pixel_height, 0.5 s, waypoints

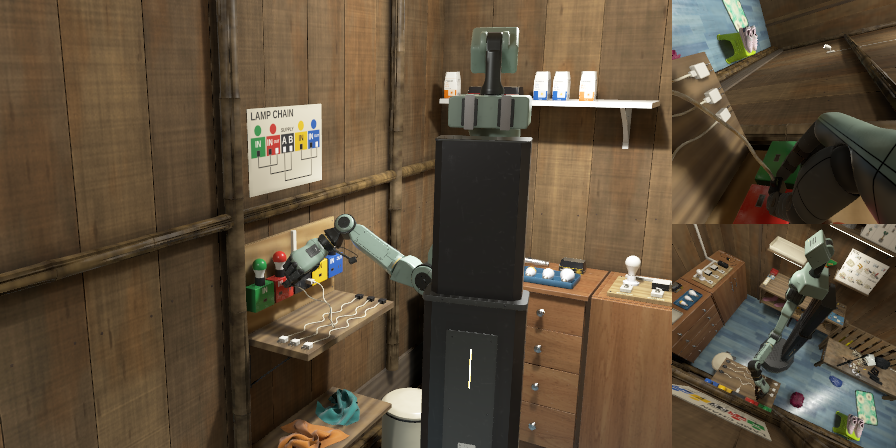R -152 680 2103, -55 74 38, -57 -1 -82, 8, tips 20 37 149, 22 74 150, 8 54 75, -13 51 67. Base. Camera 843, 0 22 97, 100 0 0

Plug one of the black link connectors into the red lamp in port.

R290290129503490506492t502516496i502484495m500499501r500500500
